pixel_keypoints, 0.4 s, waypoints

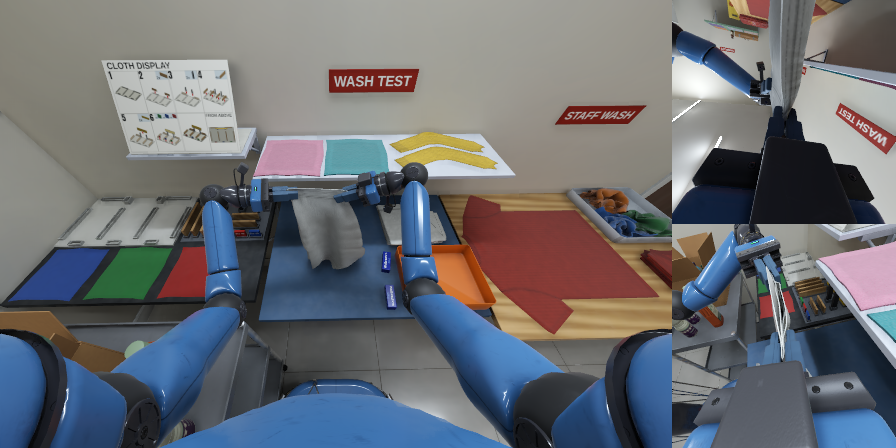R 9 -86 695, -91 20 36, 8 -78 62, 9. L -129 -94 685, 98 -8 20, -19 -77 61, 7. Base. Head 0 50. Camera 1688, 0 -64 -77

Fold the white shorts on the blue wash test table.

R540464485502482491502475482 L414479481456471480457477488 B500500500
